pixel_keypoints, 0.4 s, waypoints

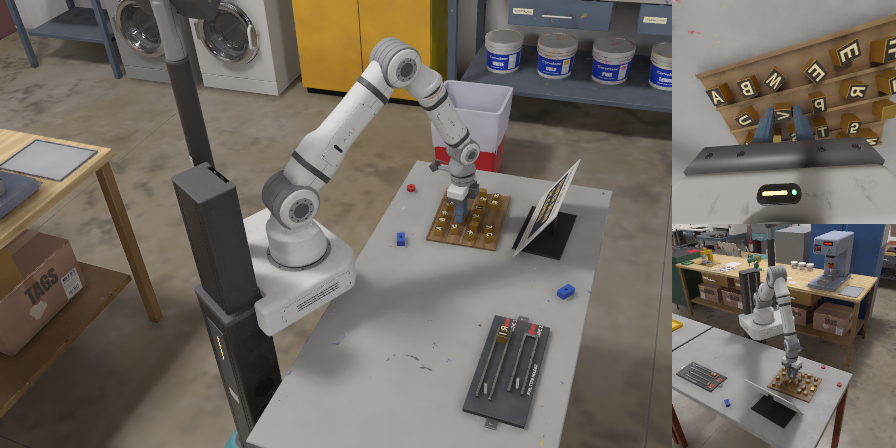R 364 -26 1965, 9 78 61, 50 -57 65, 26. Base. Camera 1244, -9 -79 -61

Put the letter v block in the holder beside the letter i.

R624434498622489501625480496 B500500500
